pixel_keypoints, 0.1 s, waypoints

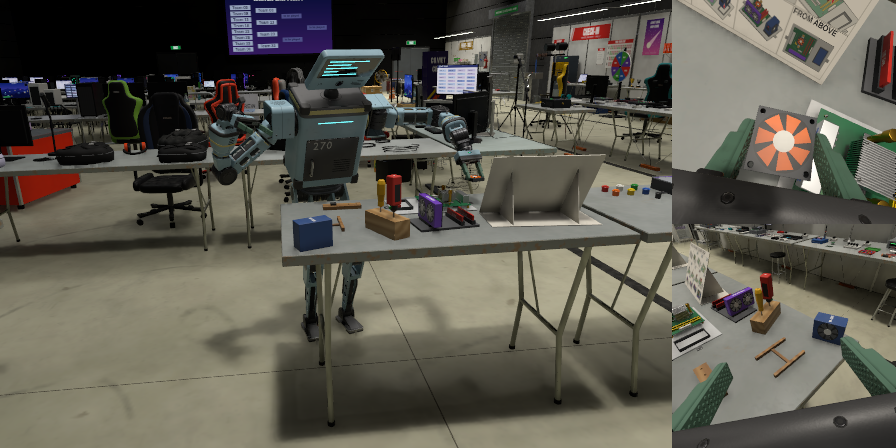R -310 -376 2047, 75 50 -43, -54 10 -84, 110. L 617 -213 2223, 23 91 -35, -94 12 -31, 59. Base. Camera 611, -2 -95 -30

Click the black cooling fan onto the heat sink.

R404344500434363500413360500 L617393490617428490630427486 B500500500
